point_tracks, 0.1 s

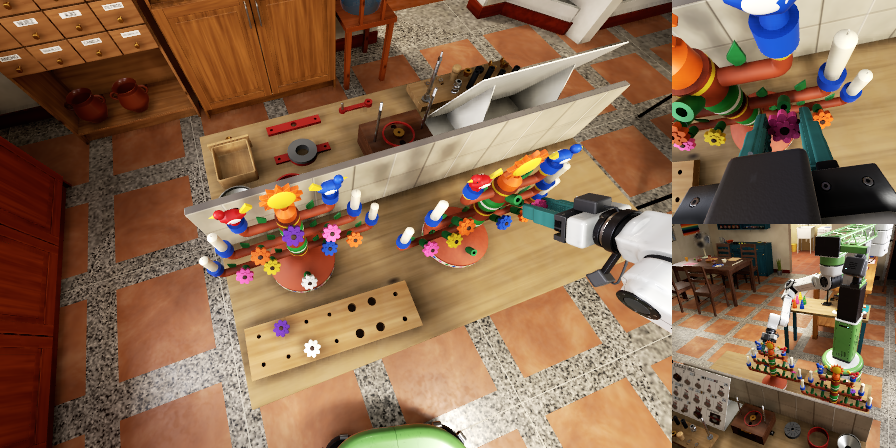R 405 -31 563, -23 -30 93, 94 -30 14, 34. Base. Head -6 65. Camera 718, 0 -42 -91
0: (605.1, 226.2, 0.452)
1: (526.4, 211.5, 0.559)
2: (549.2, 203.6, 0.567)
base: (0.000, 0.000, 0.000)
head: (-0.101, 1.138)

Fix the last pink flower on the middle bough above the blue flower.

0: (601.9, 226.1, 0.456)
1: (525.6, 210.4, 0.563)
2: (545.8, 203.4, 0.570)
head: (-0.099, 1.138)
